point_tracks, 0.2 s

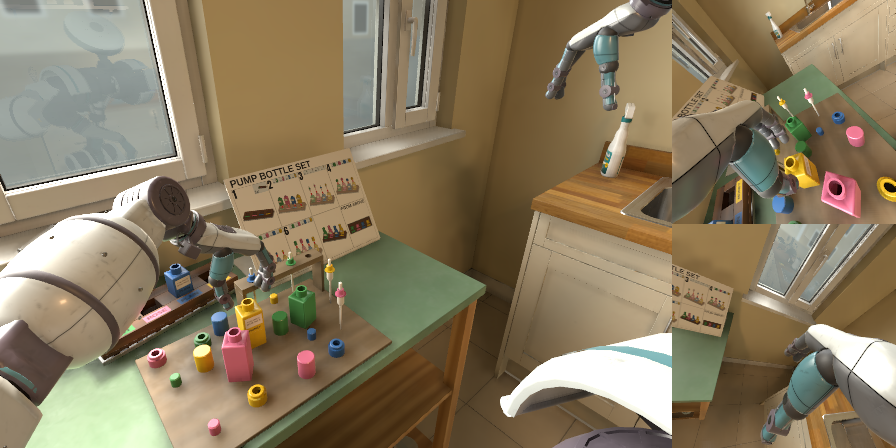R 501 -263 781, 2 89 46, -24 -44 86, 119, tips 21 -14 152, 30 130 154, 6 130 155. L -179 132 754, 4 87 49, -69 37 -62, 59, tips 21 -18 153, 34 -98 155, 9 -97 154. Base. Camera 1455, -2 -89 -46
0: (596.9, 29.1, 0.726)
1: (608.6, 100.4, 0.721)
2: (554.4, 90.0, 0.841)
3: (0.021, -0.014, 0.152)
4: (0.030, 0.130, 0.154)
5: (0.006, 0.130, 0.155)
10: (234.5, 237.8, 0.696)
11: (227.2, 299.4, 0.730)
12: (260.6, 280.2, 0.779)
13: (0.021, -0.018, 0.153)
14: (0.034, -0.098, 0.155)
15: (0.009, -0.097, 0.154)
base: (0.000, 0.000, 0.000)

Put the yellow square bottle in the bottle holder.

0: (597.0, 29.0, 0.726)
1: (608.7, 100.3, 0.721)
2: (554.4, 89.9, 0.841)
10: (233.3, 238.4, 0.696)
11: (228.5, 299.0, 0.733)
12: (258.9, 281.2, 0.777)
13: (0.021, -0.024, 0.153)
14: (0.034, -0.094, 0.155)
15: (0.009, -0.094, 0.154)
